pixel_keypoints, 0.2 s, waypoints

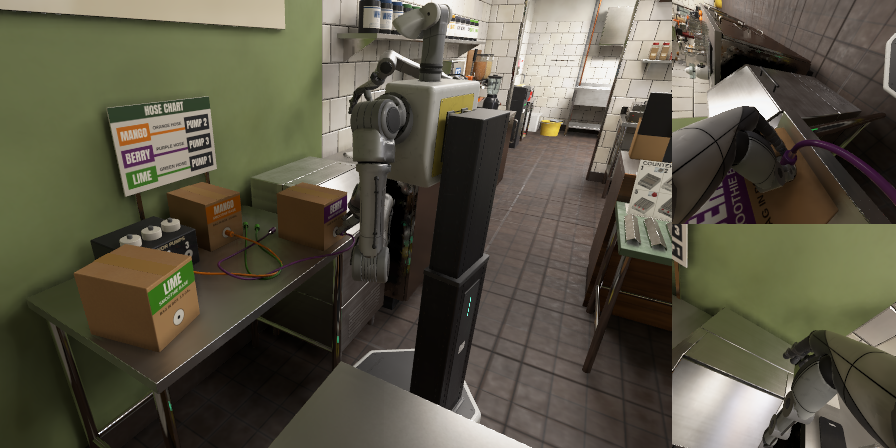R 116 -502 1791, -2 91 41, -76 -28 59, 104, tips 9 -10 133, 25 112 135, 7 113 135, -11 113 131. L 19 29 1540, -66 64 39, -42 11 -90, 5, tips 16 -35 134, 17 -65 135, 7 -49 68, -11 -47 60. Base. Camera 709, 2 -91 -41

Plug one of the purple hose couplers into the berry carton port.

R526290501536335501514330501 L522478503501508506502508499t504469487i506532485m500501500r500500500
